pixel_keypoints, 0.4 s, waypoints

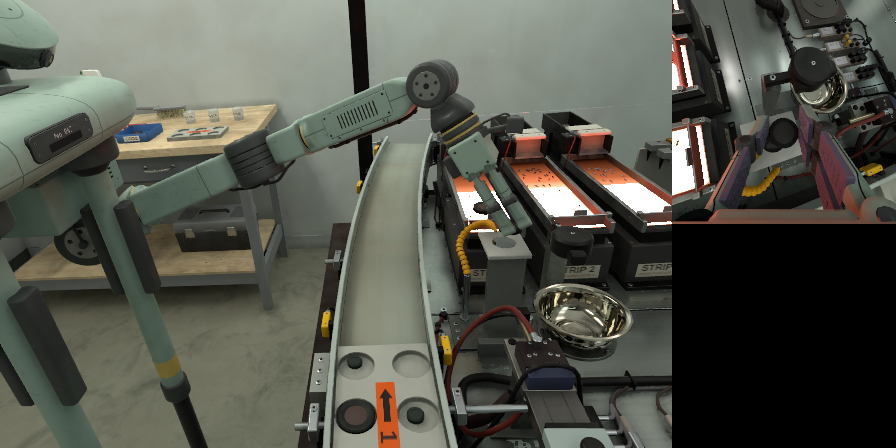R 283 -13 717, 54 84 9, -37 33 -87, 34. Camera 444, -9 -88 -47

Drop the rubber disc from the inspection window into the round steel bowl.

R640468391691542404701560405
